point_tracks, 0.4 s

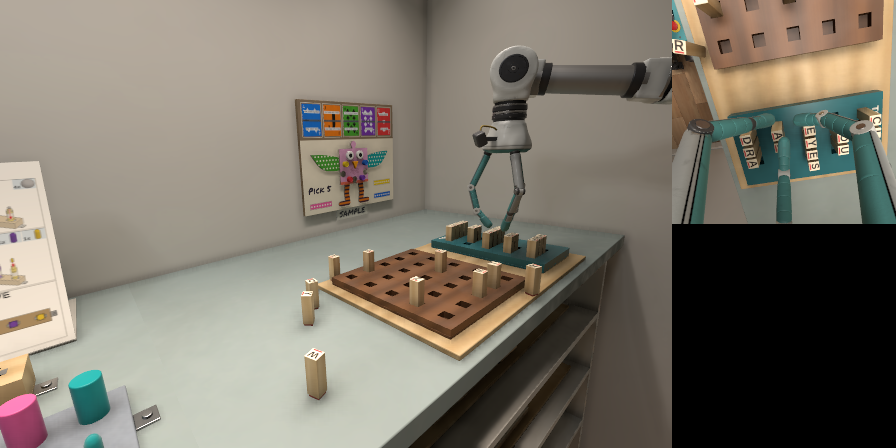R 340 -2 663, 3 97 22, 1 -22 97, 26, tips 0 -19 200, 16 10 199, -17 10 200. Base. Camera 258, -5 -97 -23
0: (503.8, 163.6, 0.636)
1: (504.2, 224.8, 0.640)
2: (493.4, 219.9, 0.685)
3: (0.000, -0.019, 0.200)
4: (0.016, 0.010, 0.199)
5: (-0.017, 0.010, 0.200)
base: (0.000, 0.000, 0.000)

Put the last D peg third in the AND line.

0: (449.1, 168.3, 0.587)
1: (445.9, 234.4, 0.594)
2: (446.6, 228.6, 0.635)
3: (0.000, -0.020, 0.200)
5: (-0.016, 0.010, 0.199)
